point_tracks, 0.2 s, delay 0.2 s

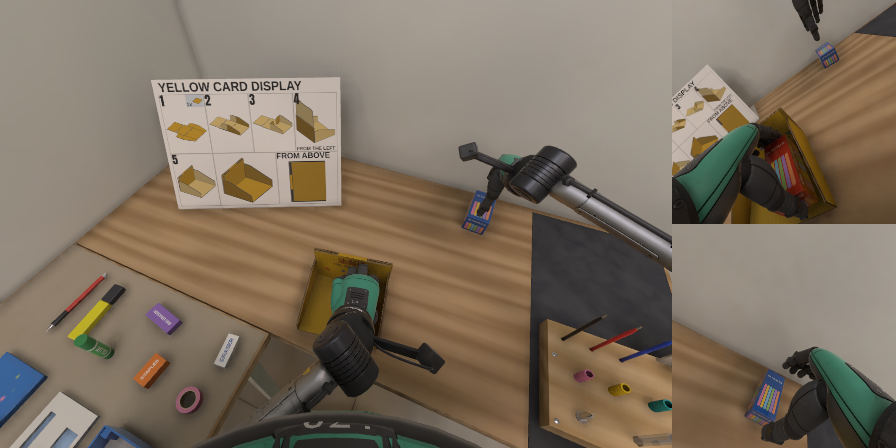R 326 -67 636, 0 46 89, 48 -78 40, 85, tips 15 -3 124, 21 97 126, 4 97 125, -13 97 122, -28 98 106. L 51 159 558, 4 48 87, -18 86 -47, 96, tips 15 6 125, 21 -108 123, 4 -106 125, -13 -107 121, -28 -95 107. Base. Head 0 49. Camera 575, 0 -63 -78
0: (517.9, 154.7, 0.529)
1: (480.3, 210.5, 0.614)
2: (493.8, 174.5, 0.657)
3: (0.015, -0.003, 0.124)
4: (0.021, 0.097, 0.126)
5: (0.004, 0.097, 0.125)
6: (-0.013, 0.097, 0.122)
7: (-0.028, 0.098, 0.106)
10: (365.7, 289.0, 0.453)
11: (357.8, 339.8, 0.530)
12: (366.2, 278.0, 0.585)
13: (0.015, 0.006, 0.125)
14: (0.021, -0.108, 0.123)
15: (0.004, -0.106, 0.125)
16: (-0.013, -0.107, 0.121)
17: (-0.028, -0.095, 0.107)
base: (0.000, 0.000, 0.000)
head: (0.001, 0.852)

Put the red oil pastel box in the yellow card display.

0: (517.9, 154.6, 0.529)
1: (480.2, 210.6, 0.614)
2: (493.8, 174.4, 0.657)
3: (0.015, -0.004, 0.125)
7: (-0.028, 0.097, 0.107)
10: (365.2, 291.7, 0.461)
11: (358.0, 337.7, 0.541)
12: (365.3, 283.3, 0.590)
13: (0.015, -0.041, 0.124)
14: (0.020, -0.075, 0.128)
15: (0.004, -0.090, 0.125)
16: (-0.012, -0.098, 0.123)
17: (-0.028, -0.097, 0.106)
